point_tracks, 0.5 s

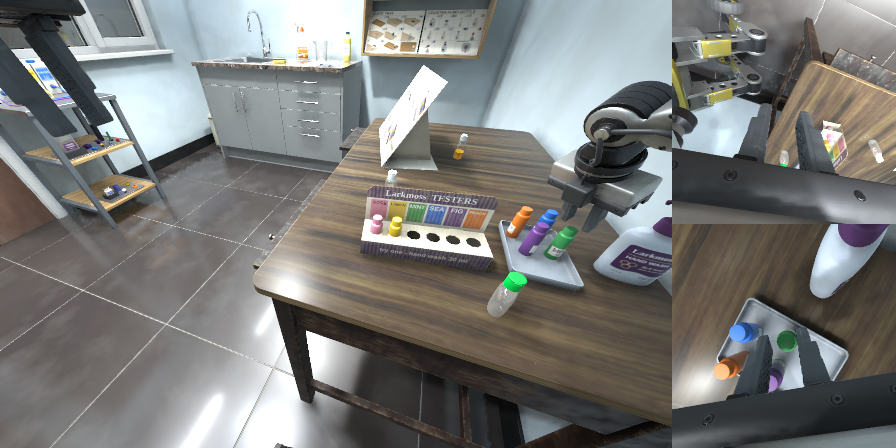R 451 -9 446, 40 61 68, 35 58 -73, 26. L -244 -101 225, 25 80 55, 19 -60 78, 26. Base. Camera 375, 0 -78 -63
0: (601.4, 168.5, 0.364)
1: (565.2, 211.4, 0.462)
2: (592.3, 225.5, 0.429)
10: (-76.8, -73.6, 0.159)
11: (98.9, 109.6, 0.243)
12: (47.8, 121.7, 0.208)
base: (0.000, 0.000, 0.000)

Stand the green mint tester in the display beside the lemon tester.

0: (592.4, 180.7, 0.377)
1: (559.0, 219.9, 0.475)
2: (584.9, 234.2, 0.442)
10: (-76.8, -74.3, 0.159)
11: (99.0, 109.2, 0.243)
12: (47.9, 121.3, 0.207)
